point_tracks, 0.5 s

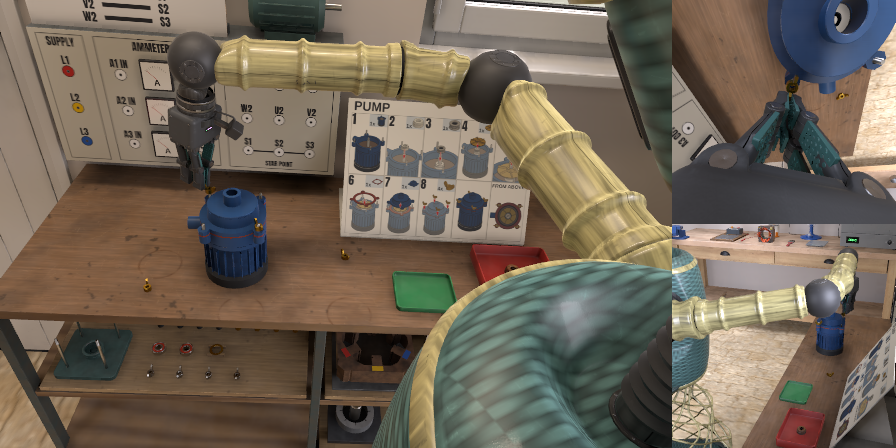R -267 -91 923, -20 73 65, -45 52 -72, 2. Base. Camera 693, 7 -78 -62
0: (194.7, 120.2, 0.845)
1: (198.0, 172.6, 0.931)
2: (190.3, 177.8, 0.916)
base: (0.000, 0.000, 0.000)

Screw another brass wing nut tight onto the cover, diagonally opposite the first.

0: (195.2, 123.0, 0.849)
1: (198.1, 175.2, 0.934)
2: (191.2, 179.9, 0.920)
